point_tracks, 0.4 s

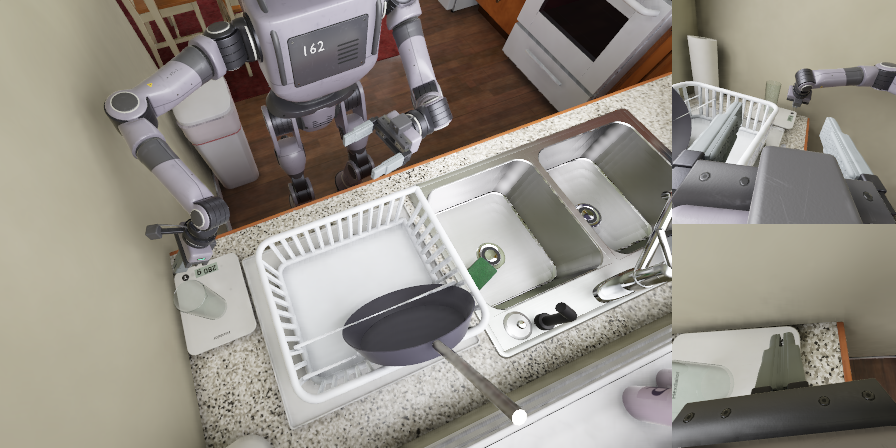R -380 103 775, -57 60 56, -47 -80 38, 2. L 57 -148 679, -83 51 -23, -56 -75 35, 94. Camera 1711, -2 -41 -91
0: (195.5, 237.0, 0.708)
1: (181.1, 269.1, 0.771)
2: (178.6, 261.4, 0.779)
10: (405.0, 129.6, 0.707)
11: (346.3, 136.7, 0.699)
12: (377.6, 172.6, 0.659)

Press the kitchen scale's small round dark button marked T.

0: (205.0, 218.5, 0.687)
1: (192.6, 262.0, 0.742)
2: (183.7, 236.2, 0.769)
10: (404.9, 129.5, 0.707)
11: (346.2, 136.7, 0.699)
12: (377.6, 172.6, 0.659)
